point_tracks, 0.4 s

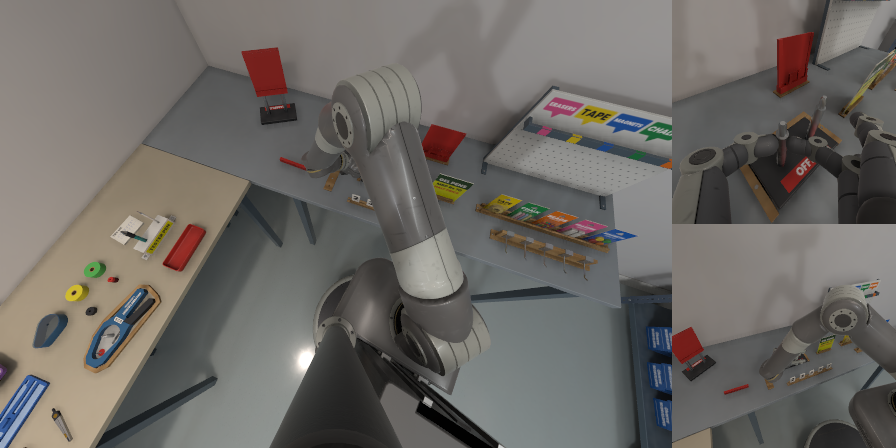R 163 -245 856, 79 -19 59, 44 84 -32, 9, tips 0 -19 158, 30 95 176, 0 13 160, -30 108 170. Base. Camera 817, 0 -36 -93
0: (354.5, 159.8, 0.785)
1: (375.7, 156.2, 0.860)
2: (379.5, 161.8, 0.851)
3: (0.000, -0.019, 0.158)
4: (0.030, 0.095, 0.176)
5: (0.000, 0.013, 0.160)
6: (-0.030, 0.108, 0.170)
base: (0.000, 0.000, 0.000)

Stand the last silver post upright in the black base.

0: (354.9, 159.4, 0.784)
1: (375.4, 155.5, 0.861)
2: (380.0, 162.5, 0.850)
3: (0.000, -0.023, 0.158)
4: (0.030, 0.095, 0.177)
5: (0.000, 0.017, 0.160)
